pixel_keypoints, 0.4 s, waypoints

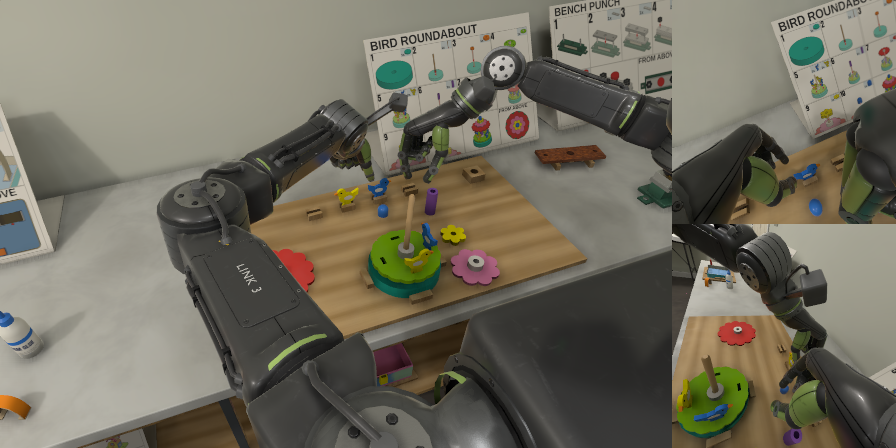R 150 -92 819, -10 91 40, -93 -23 29, 9, tips 15 30 125, 15 64 125, 6 43 74, -10 40 66, -21 39 60. L 61 -108 905, 37 59 71, 32 64 -70, 10, tips 15 -29 124, 15 -64 126, 6 -43 74, -10 -40 66, -21 -39 59. Base. Camera 641, -4 -73 -68

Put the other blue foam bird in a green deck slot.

R597289525581388531570380540t500500500i500500500m500500500r500500500l500500500 L508352500533426498526411502t500500500i500499500m500500500r500500500l500500500 B500500500
